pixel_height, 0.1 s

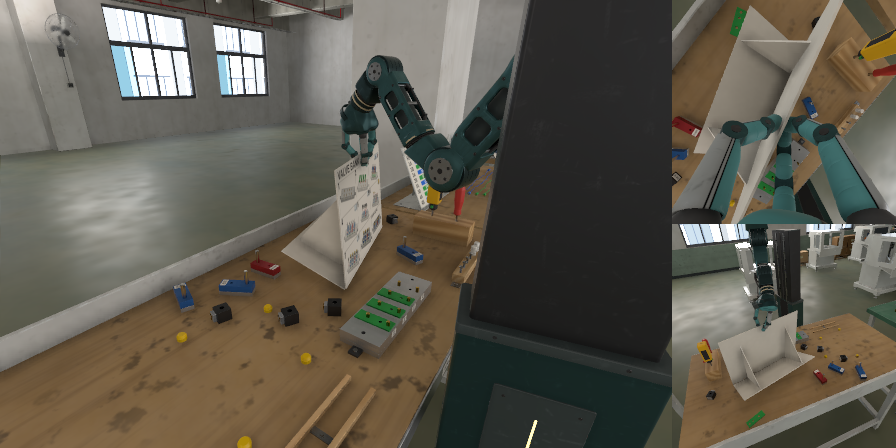R 74 190 929, 13 94 32, 92 0 -39, 0, tips 0 -11 152, 4 2 151, -6 4 152. Base. Camera 493, 0 38 93, 100 -1 0

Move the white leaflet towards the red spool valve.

R358159304500489500525t500525484i473485477m527484477 B500500500
